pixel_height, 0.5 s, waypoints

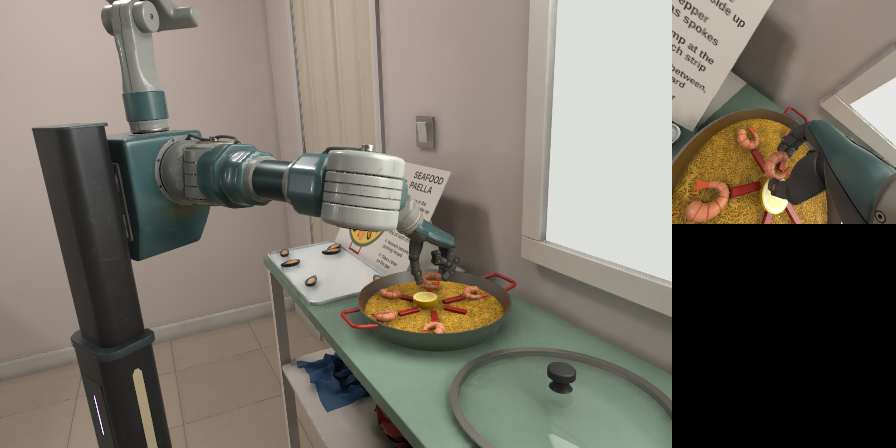R 174 393 939, 0 100 0, 94 0 34, 39, tips 15 19 125, 23 73 126, 6 74 125, -10 41 60, -22 40 55. Base. Camera 475, -2 27 96, 100 7 0

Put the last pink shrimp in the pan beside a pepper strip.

R474294074500524500486t499507499i500498499m500497499r500500500l500499500 B500500500
